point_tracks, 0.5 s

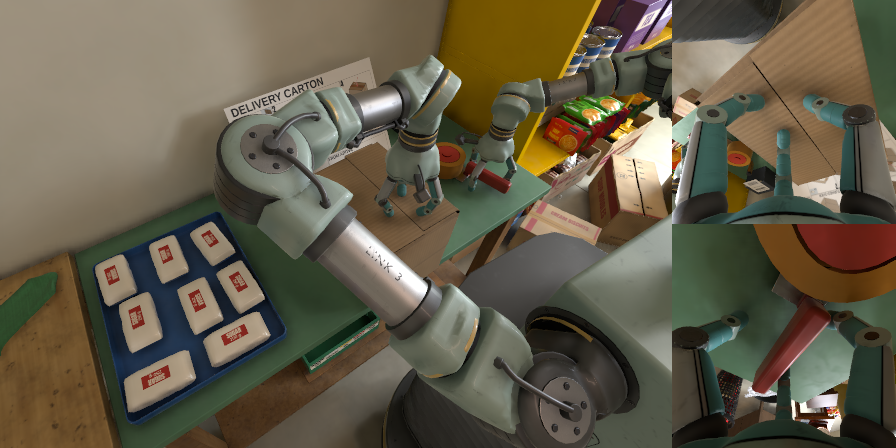R 414 -131 1009, 2 63 78, 73 -54 42, 87, tips 0 -52 146, 44 26 146, -44 26 146. L 132 -40 690, 2 63 78, -86 41 -31, 51, tips 0 34 147, 29 -17 146, -28 -17 147. Base. Camera 733, -2 -63 -78
0: (495.3, 142.7, 0.916)
1: (470.7, 186.2, 0.987)
2: (491.6, 167.8, 1.032)
3: (0.000, -0.052, 0.146)
4: (0.044, 0.026, 0.146)
5: (-0.044, 0.026, 0.146)
10: (412.6, 154.3, 0.597)
11: (388.3, 209.6, 0.680)
12: (417.5, 195.3, 0.701)
13: (0.000, 0.034, 0.147)
14: (0.029, -0.017, 0.146)
15: (-0.028, -0.017, 0.147)
base: (0.000, 0.000, 0.000)

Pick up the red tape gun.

0: (495.1, 142.6, 0.916)
1: (472.8, 184.2, 0.992)
2: (489.3, 169.6, 1.027)
3: (0.000, -0.014, 0.140)
4: (0.042, 0.025, 0.146)
5: (-0.048, 0.028, 0.146)
10: (411.5, 156.8, 0.601)
11: (386.9, 212.1, 0.683)
12: (417.5, 197.0, 0.706)
13: (0.000, 0.033, 0.147)
14: (0.032, -0.019, 0.148)
15: (-0.031, -0.015, 0.148)
